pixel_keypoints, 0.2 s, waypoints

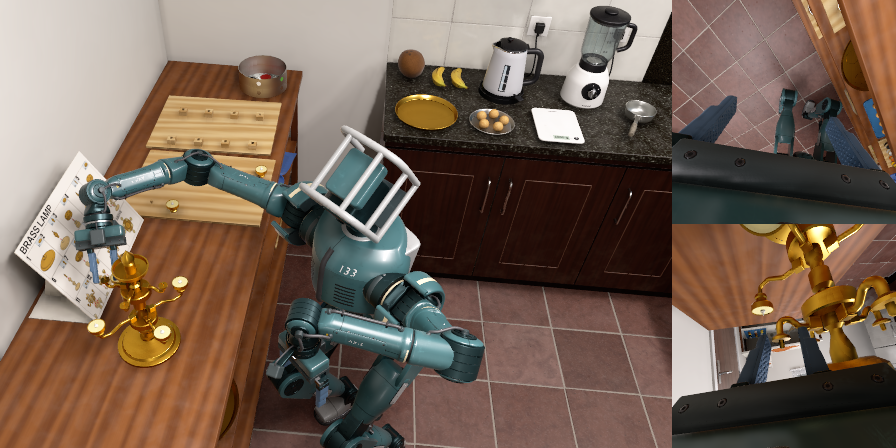R -559 129 1527, 16 98 -9, 97 -14 18, 35. L -69 328 1318, -4 73 68, -63 -55 55, 110. Base. Camera 1407, 4 -73 -68

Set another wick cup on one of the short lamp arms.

R262496490257572491280567491 L467681500 B500500500
